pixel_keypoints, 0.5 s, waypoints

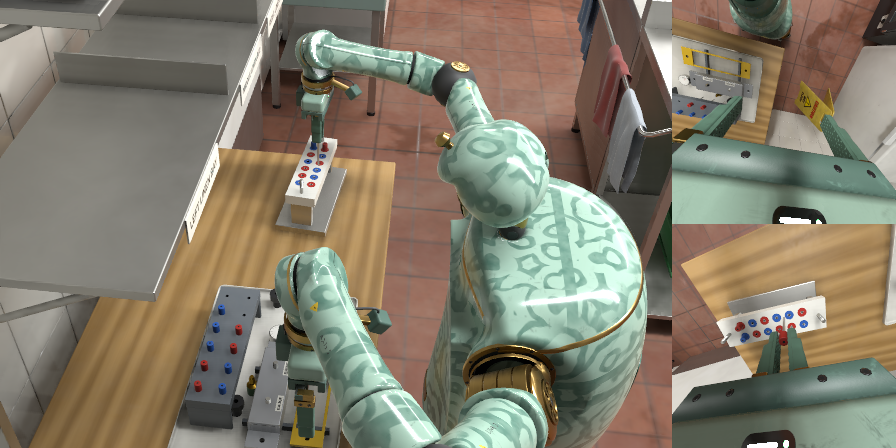R -40 -199 1742, -2 76 65, -21 64 -74, 12. L -32 227 1059, -2 75 66, -11 65 -75, 110. Base. Camera 1221, 2 -75 -66

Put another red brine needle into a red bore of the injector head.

R474276539476340536472349539 L475661500 B500500500
